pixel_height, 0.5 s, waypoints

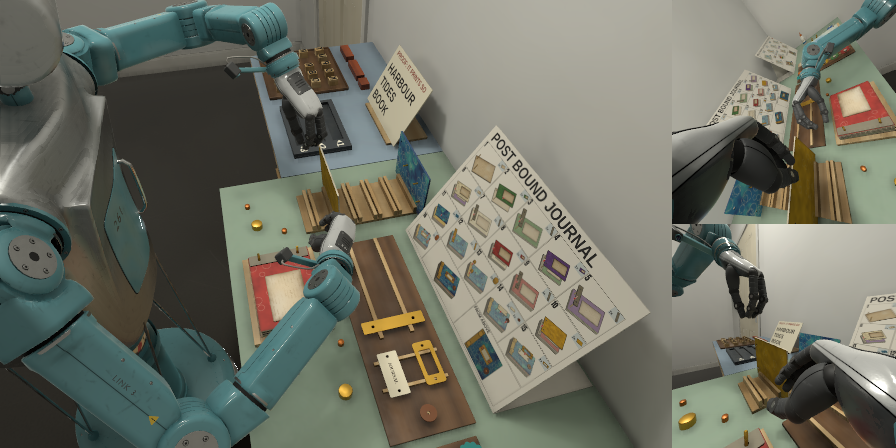R -27 686 596, -41 66 63, 62 -31 72, 20, tips 15 29 124, 21 65 125, 4 65 125. L -61 574 741, 0 100 0, -75 0 66, 6, tips 15 -36 125, 21 -57 125, 4 -57 125. Base. Camera 781, 0 74 67, 100 -1 0

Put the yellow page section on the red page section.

R345222099534555551501t500500499i500500499m500500500 L303140208500500500501t500500500i500500500m500500500 B500500500
